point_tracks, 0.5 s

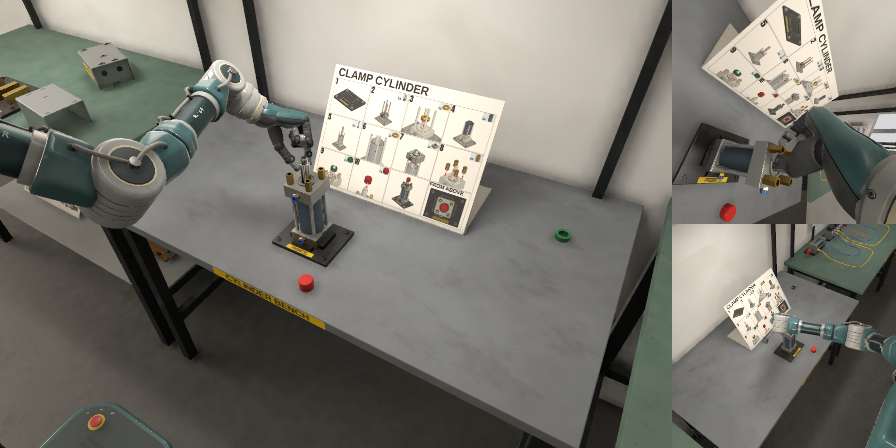R -71 -131 1004, 36 89 28, 79 -45 43, 6, tips 16 32 124, 16 60 126, 7 45 62, -10 42 56, -22 42 51. Base. Camera 771, -6 -74 -67
0: (278.8, 105.5, 0.970)
1: (296.0, 162.9, 0.999)
2: (306.0, 158.1, 1.010)
3: (0.016, 0.032, 0.124)
4: (0.016, 0.060, 0.126)
5: (0.007, 0.045, 0.062)
6: (-0.010, 0.042, 0.056)
7: (-0.022, 0.042, 0.051)
base: (0.000, 0.000, 0.000)

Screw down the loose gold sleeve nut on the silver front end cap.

0: (266.2, 115.2, 0.946)
1: (298.8, 165.4, 0.993)
2: (302.8, 157.1, 1.014)
3: (0.015, 0.029, 0.124)
4: (0.015, 0.065, 0.125)
5: (0.007, 0.042, 0.066)
6: (-0.009, 0.040, 0.059)
7: (-0.022, 0.041, 0.052)
